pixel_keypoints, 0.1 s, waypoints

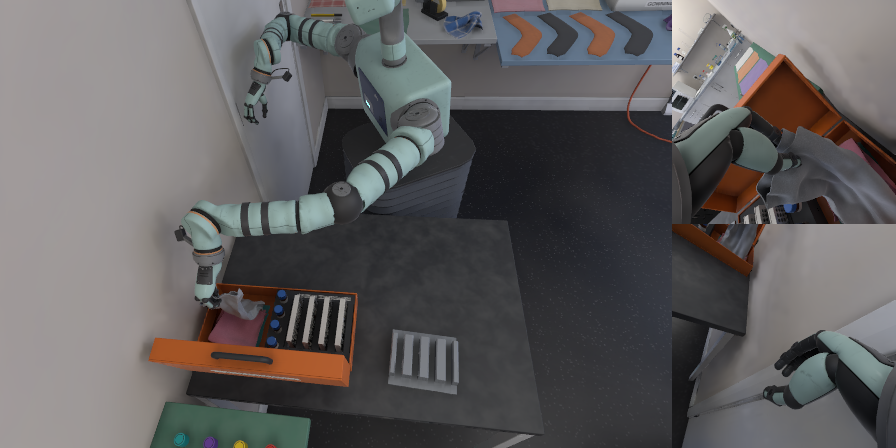R -248 -346 1257, 8 59 81, -67 63 -39, 24, tips 13 21 105, 18 57 105, 4 58 105. L -279 175 891, 8 56 82, 10 -83 56, 0, tips 14 -30 106, 18 -42 105, 5 -39 106. Base. Camera 1010, -8 -59 -80

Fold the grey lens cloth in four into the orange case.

R414293500429334501417347498t500500500i500500500m500501500 L360580502t502475490i498514494m499508495 B500500499
